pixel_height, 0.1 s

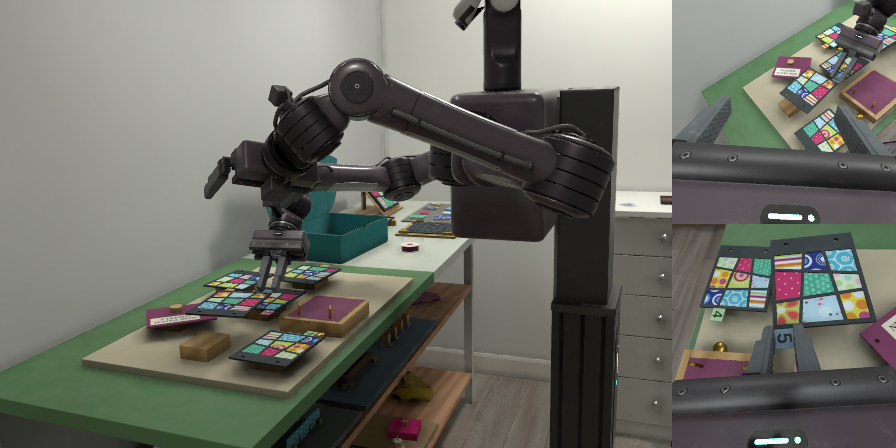R -150 383 1285, -21 65 -73, -96 -1 28, 19. L -137 159 1009, -50 49 71, 87 23 44, 110. Base. Camera 491, -1 20 98, 100 5 0

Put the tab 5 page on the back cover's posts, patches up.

R292279109499503500481 L248194333500500500500
